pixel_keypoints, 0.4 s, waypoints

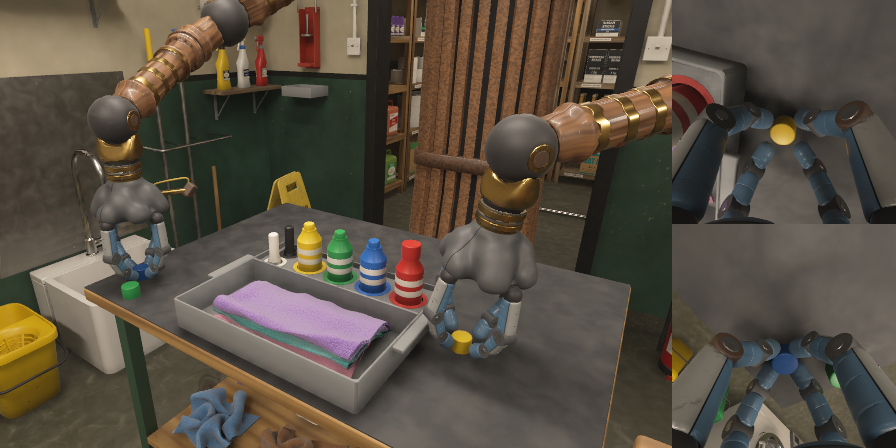R -377 84 891, 0 93 37, -36 35 -87, 22, tips 0 -20 179, 21 1 178, 0 22 178, -21 0 178. L 189 160 677, -11 89 44, 91 -8 40, 40, tips 0 30 178, 29 -1 179, 0 -30 179, -30 0 179. Base. Camera 428, 0 -93 -37

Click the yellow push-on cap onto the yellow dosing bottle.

R295476500310559493301568508t501522487i467496478m499468480r530503480 L647563504643660505609672502t500500500i500500500m501500500r500500500 B500500500
